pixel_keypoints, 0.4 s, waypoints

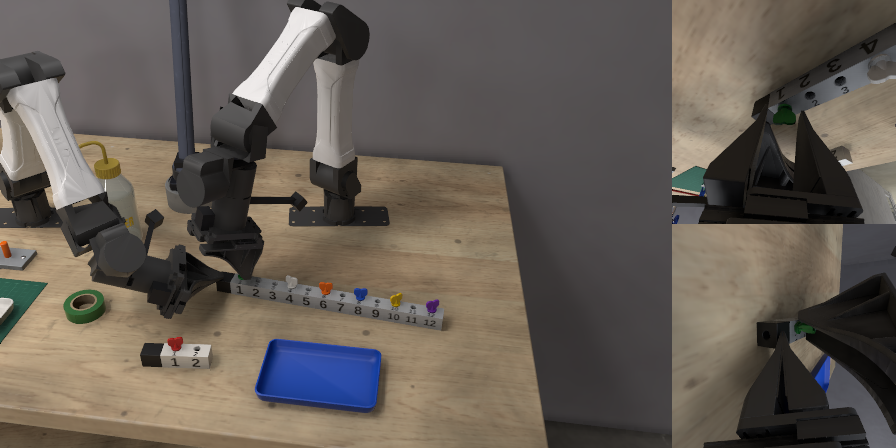R -200 84 1068, 87 27 42, 45 -78 -43, 0. L -154 73 1064, -23 87 43, 48 49 -73, 32. Camera 710, 1 -82 -57

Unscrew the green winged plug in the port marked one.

R311547500379580500383567500 L420485475400580496416553498
